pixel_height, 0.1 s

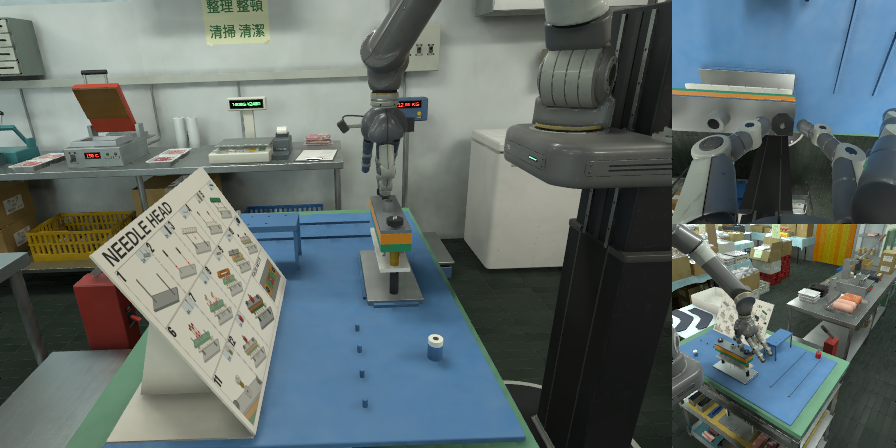R 100 265 941, -1 100 0, -2 0 100, 35, tips 0 -30 176, 30 124 157, 0 28 178, -30 124 157. Base. Camera 458, -1 35 94, 100 3 0

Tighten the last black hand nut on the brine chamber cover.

R382185193500446500501t500499500i500500500m500499500r500500501 B500500500
